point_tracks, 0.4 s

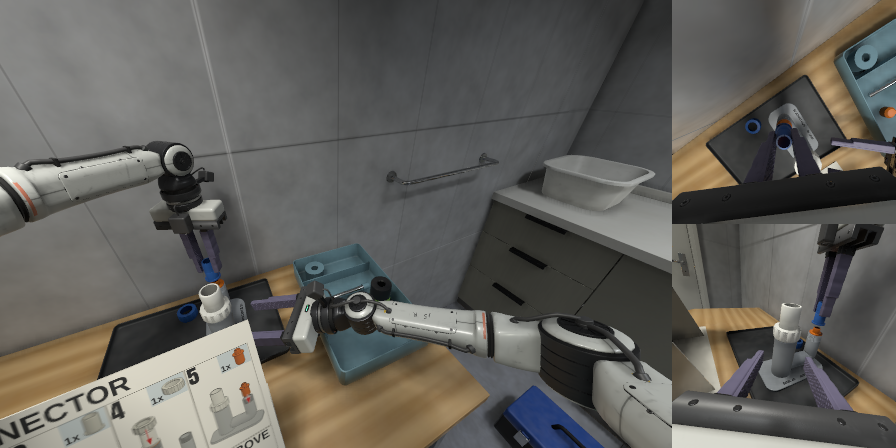R -192 214 536, -94 18 30, 17 -52 84, 74. L -305 101 581, 1 85 53, 100 -1 0, 27. Base. Camera 567, 0 -85 -53
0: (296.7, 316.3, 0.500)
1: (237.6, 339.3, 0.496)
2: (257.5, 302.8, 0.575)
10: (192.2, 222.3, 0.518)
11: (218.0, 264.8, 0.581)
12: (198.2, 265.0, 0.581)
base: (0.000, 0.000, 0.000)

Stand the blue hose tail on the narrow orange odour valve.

0: (283.9, 317.3, 0.509)
1: (225.8, 339.9, 0.506)
2: (247.0, 303.9, 0.584)
10: (195.8, 229.1, 0.527)
11: (219.6, 270.0, 0.591)
12: (201.9, 270.0, 0.591)
